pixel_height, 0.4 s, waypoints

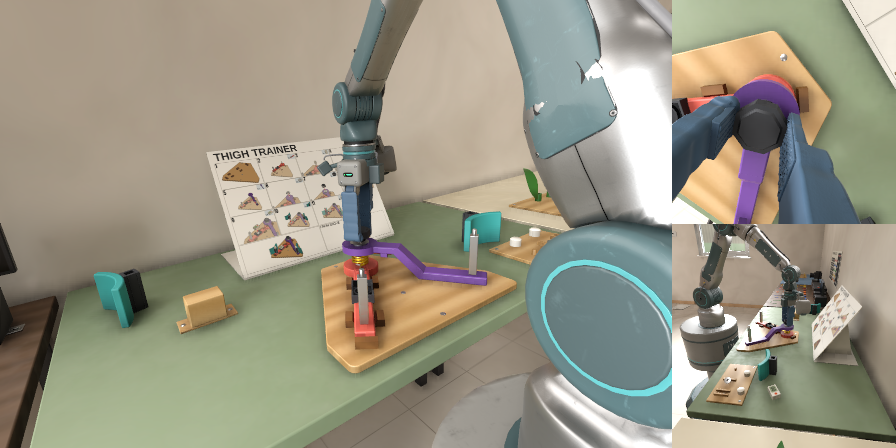R 39 227 683, -1 100 0, 42 0 91, 41. Base. Camera 321, -2 29 96, 100 7 0

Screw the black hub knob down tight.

R365229094500543499490 B500500500
